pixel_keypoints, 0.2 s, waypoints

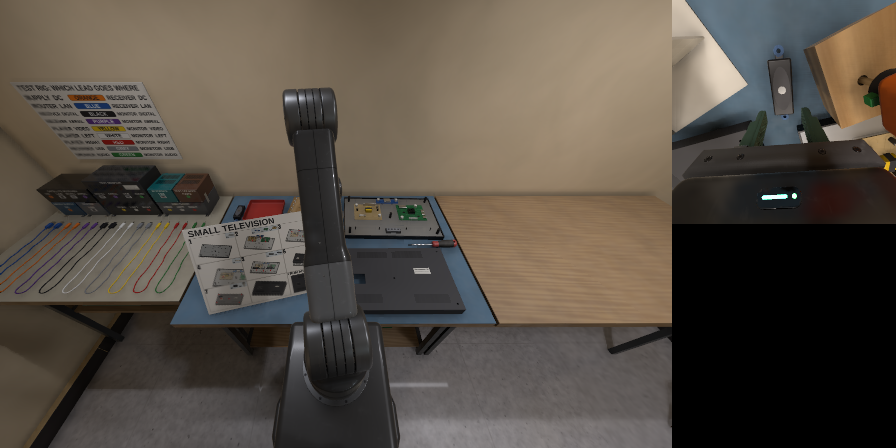R -16 32 955, 0 71 71, 21 -69 69, 49. Base. Head 0 45. Camera 757, 0 -71 -71

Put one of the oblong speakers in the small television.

R495484516 B500500500
